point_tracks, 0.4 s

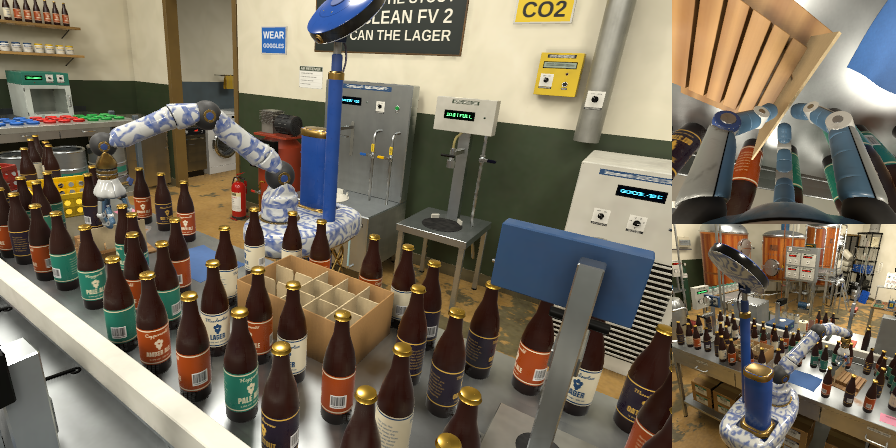R -718 -5 1371, -5 94 35, 70 28 -66, 19, tips 0 -17 147, 15 9 146, -15 9 147. Base. Camera 632, 5 -94 -34
0: (108.2, 185.6, 1.330)
1: (111.2, 219.7, 1.384)
2: (115.4, 223.1, 1.359)
3: (0.000, -0.017, 0.147)
4: (0.015, 0.009, 0.146)
5: (-0.015, 0.009, 0.147)
base: (0.000, 0.000, 0.000)

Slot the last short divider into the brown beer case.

0: (108.7, 188.8, 1.333)
1: (111.5, 222.7, 1.388)
2: (115.7, 226.1, 1.362)
